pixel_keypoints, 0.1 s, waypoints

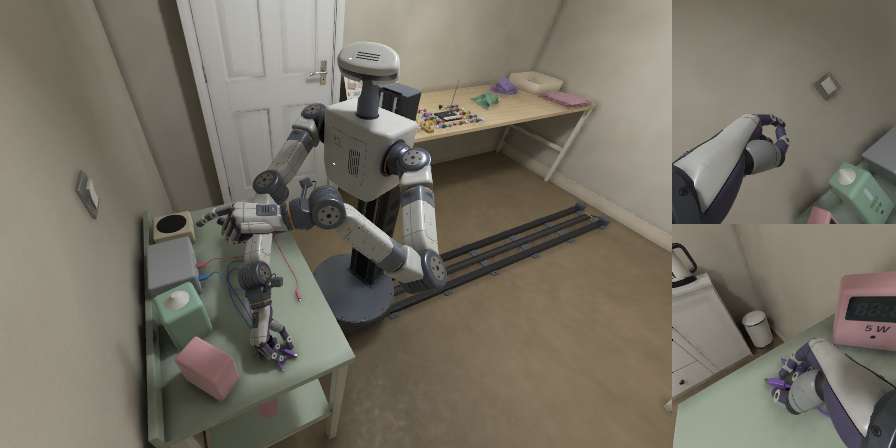R -136 347 841, 63 72 31, -40 64 -66, 8, tips 15 30 124, 16 63 125, 6 44 74, -9 40 66, -21 39 60. L -227 34 649, -67 62 40, 72 42 55, 0, tips 33 -78 95, 29 -109 121, 5 -40 63, -10 -37 59, -22 -37 54. Base. Camera 1598, 5 -75 -66

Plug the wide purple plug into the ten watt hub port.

R419648499451683496448693503t500503500i500498500m500500500r500500500l500500500 L424467500396525500388520500t500500499i500500500m500500500r500500500l500500500 B500500500
